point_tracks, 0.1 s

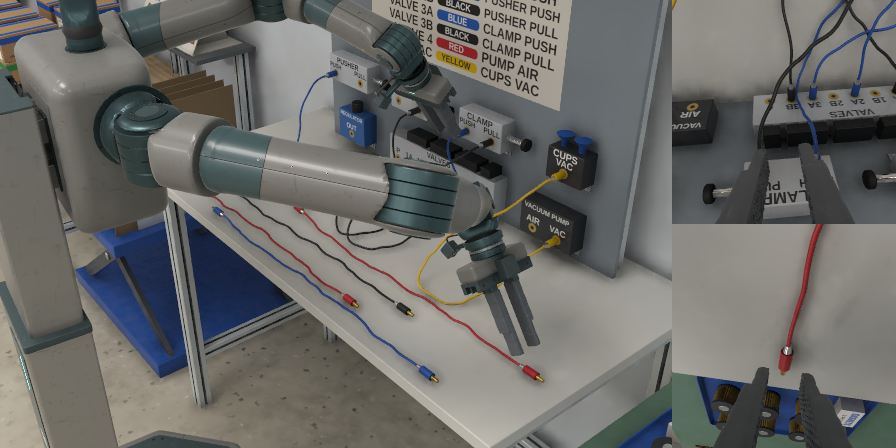R 327 209 1427, 37 93 2, 80 -32 50, 30. L 234 -200 1717, 46 50 74, -66 -36 66, 30. Base. Camera 979, -3 -86 -51
0: (497.8, 278.7, 1.425)
1: (512.7, 348.5, 1.414)
2: (532.5, 337.0, 1.439)
10: (424.6, 92.4, 1.629)
11: (437.4, 124.2, 1.734)
12: (455.4, 130.9, 1.701)
base: (0.000, 0.000, 0.000)

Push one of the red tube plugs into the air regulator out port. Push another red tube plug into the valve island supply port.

0: (498.1, 278.9, 1.425)
1: (513.0, 348.7, 1.415)
2: (532.8, 337.2, 1.440)
10: (393.9, 92.5, 1.617)
11: (401.7, 123.5, 1.727)
12: (422.1, 128.9, 1.701)
